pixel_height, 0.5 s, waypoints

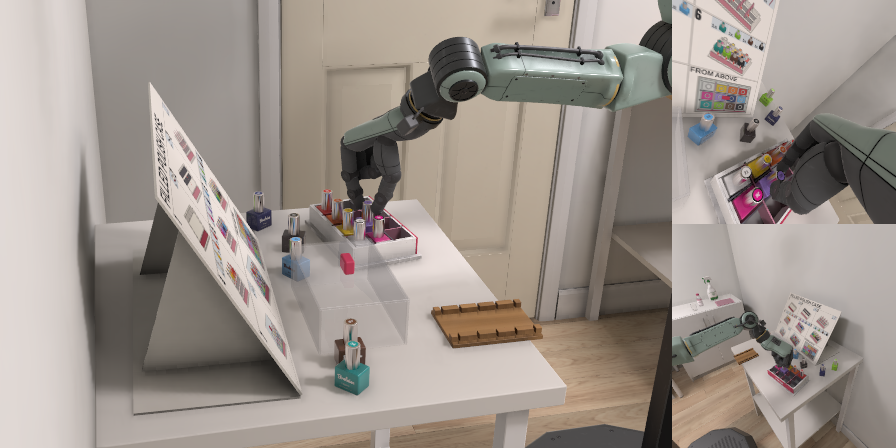R 60 554 1291, -2 100 3, -78 -3 63, 4, tips 20 39 148, 22 70 150, 8 54 76, -13 51 67. Base. Camera 632, 1 42 91, 100 -2 0

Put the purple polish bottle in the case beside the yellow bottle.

R367205068500500500502t500499500i500501500m500499501r500499501 B500500500
